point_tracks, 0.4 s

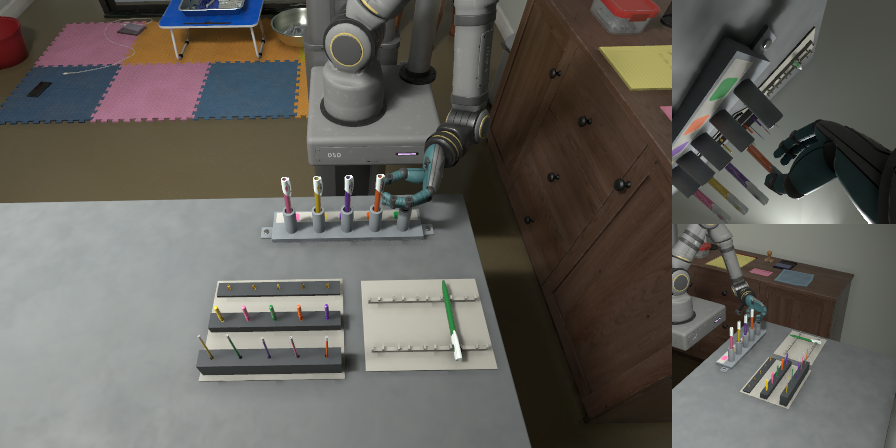R 81 -54 671, -97 21 -12, 23 76 -60, 20, tips 12 23 104, 19 55 105, 5 56 105. Base. Camera 602, -2 -62 -79
0: (454.1, 175.9, 0.685)
1: (381.3, 181.4, 0.683)
2: (388.9, 199.1, 0.659)
3: (0.012, 0.023, 0.104)
4: (0.019, 0.055, 0.105)
5: (0.005, 0.056, 0.105)
base: (0.000, 0.000, 0.000)

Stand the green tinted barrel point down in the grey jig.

0: (472.4, 147.1, 0.650)
1: (396.8, 163.7, 0.653)
2: (407.8, 182.9, 0.632)
3: (0.012, 0.022, 0.104)
4: (0.019, 0.056, 0.105)
